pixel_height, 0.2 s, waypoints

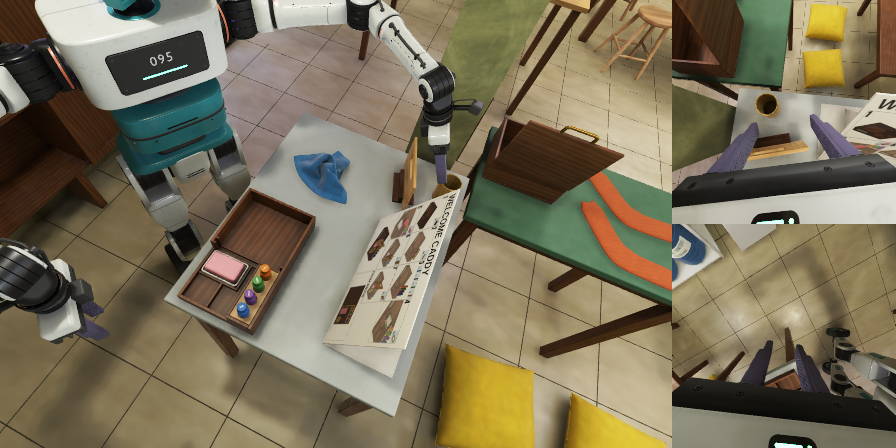R -405 762 195, -1 100 0, -48 -1 88, 42. L 370 726 644, 38 92 -7, -17 0 -98, 96. Base. Camera 935, 9 86 51, 99 -10 0

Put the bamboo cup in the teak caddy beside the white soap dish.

R097322173 L455162196499498495500
